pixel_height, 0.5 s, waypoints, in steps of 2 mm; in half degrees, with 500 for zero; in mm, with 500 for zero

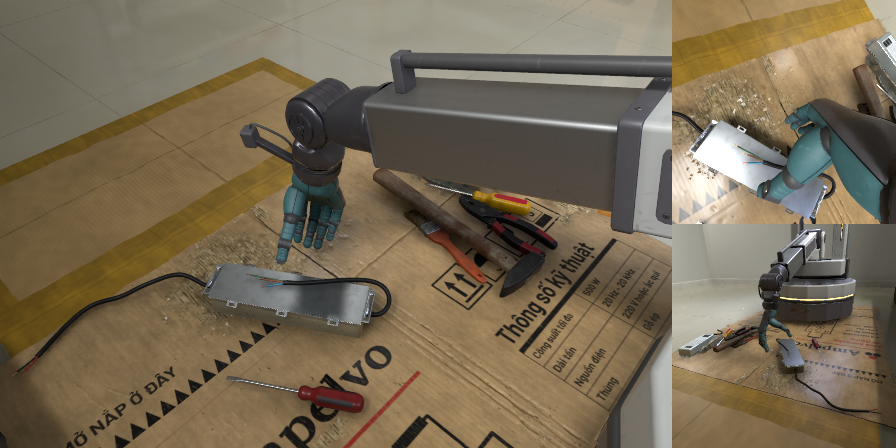R -65 564 557, -27 83 -48, 18 53 83, 93, tips 15 -8 122, 21 102 119, 4 104 123, -12 103 120, -28 99 100. Camera 655, 0 68 73, 100 0 0

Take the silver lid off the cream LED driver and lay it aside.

R284268045555496472500t500499500i500501500m500502500r500502500l500503499
